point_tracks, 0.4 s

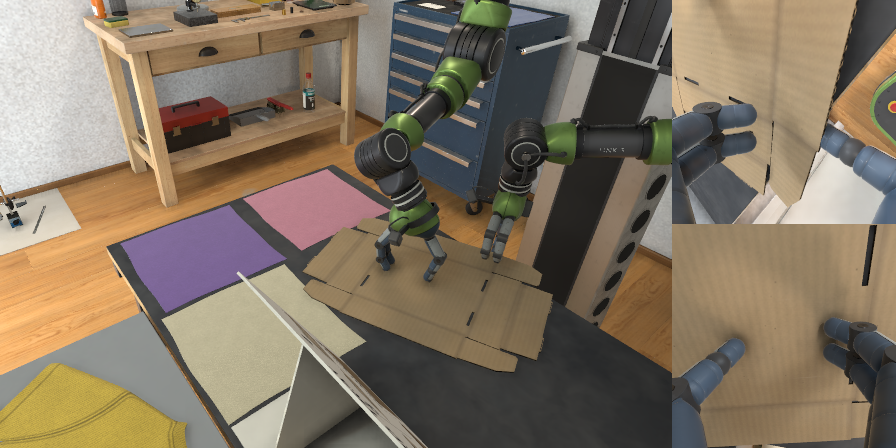R 139 83 921, -1 82 57, -88 -28 38, 64, tips 0 -41 146, 12 40 147, -12 40 146. L 307 73 947, -28 96 6, 38 6 92, 41, tips 0 31 130, 12 -27 130, -12 -27 130. Base. Camera 617, 1 -82 -58
0: (413.7, 214.5, 0.852)
1: (427.8, 273.2, 0.905)
2: (387.1, 259.5, 0.937)
3: (0.000, -0.041, 0.146)
4: (0.012, 0.040, 0.147)
5: (-0.012, 0.040, 0.146)
10: (508.6, 201.7, 0.940)
11: (491.4, 259.7, 0.975)
12: (488.8, 260.1, 0.919)
13: (0.000, 0.031, 0.130)
14: (0.012, -0.027, 0.130)
15: (-0.012, -0.027, 0.130)
base: (0.000, 0.000, 0.000)

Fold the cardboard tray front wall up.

0: (413.1, 217.5, 0.858)
1: (429.1, 275.9, 0.910)
2: (385.8, 261.7, 0.944)
3: (0.000, -0.042, 0.145)
4: (0.012, 0.043, 0.147)
5: (-0.012, 0.045, 0.147)
10: (505.4, 196.5, 0.929)
11: (487.8, 255.4, 0.958)
12: (485.7, 255.6, 0.915)
13: (0.000, 0.027, 0.128)
14: (0.012, -0.028, 0.131)
15: (-0.012, -0.028, 0.131)
